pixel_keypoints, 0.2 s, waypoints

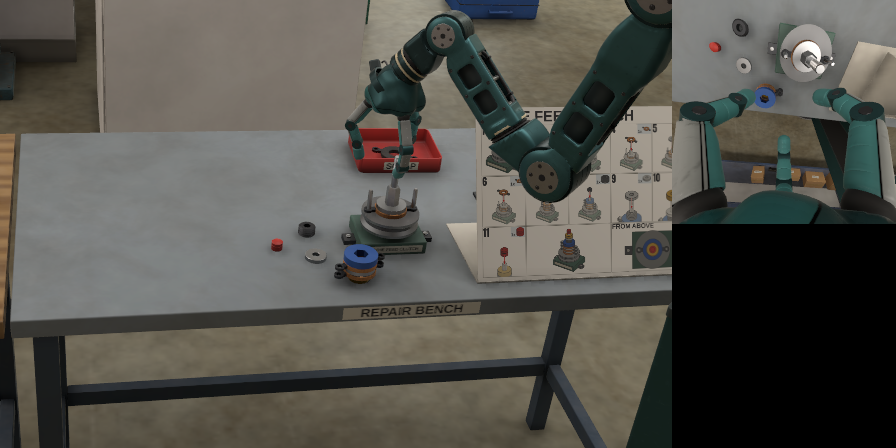R 86 -114 1869, -9 84 53, 98 17 -10, 76, tips 0 -46 153, 40 23 153, -40 23 153. Base. Camera 1087, 9 -84 -53

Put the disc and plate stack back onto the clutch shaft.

R547326482508418480569430484t500500500i500500500m500500500 B500500500
